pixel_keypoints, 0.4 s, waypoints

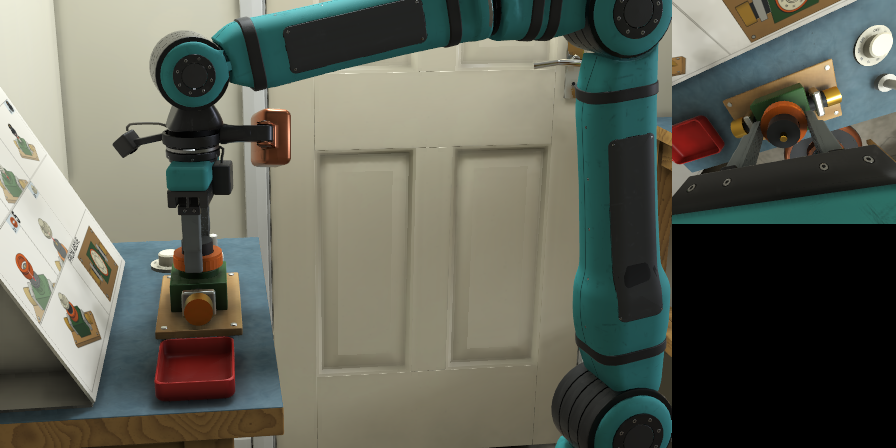R -169 35 1212, 0 95 30, 1 -30 95, 59. Camera 1344, 0 -95 -30

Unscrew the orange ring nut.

R357398499356560493367523505
